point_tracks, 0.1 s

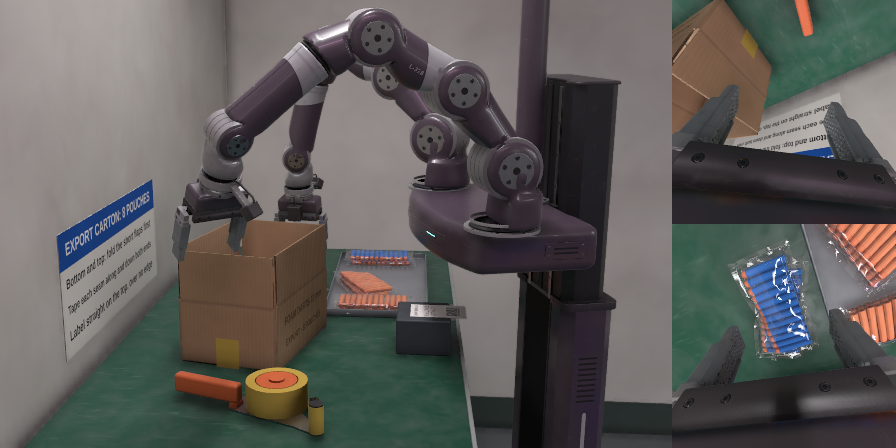R -81 51 2052, 5 93 36, 95 6 -29, 94. L -222 38 1456, -24 80 54, -82 14 -56, 94. Base. Camera 658, 0 -97 -23
0: (298.5, 197.3, 2.010)
1: (279.6, 242.4, 2.069)
2: (323.8, 245.8, 2.036)
10: (217.1, 187.6, 1.391)
11: (175.2, 250.6, 1.424)
12: (235.0, 240.4, 1.488)
base: (0.000, 0.000, 0.000)

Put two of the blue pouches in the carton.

0: (298.2, 197.4, 2.011)
1: (278.6, 242.4, 2.069)
2: (323.2, 245.8, 2.039)
10: (217.3, 187.5, 1.391)
11: (175.4, 250.5, 1.424)
12: (235.3, 240.3, 1.488)
base: (0.000, 0.000, 0.001)
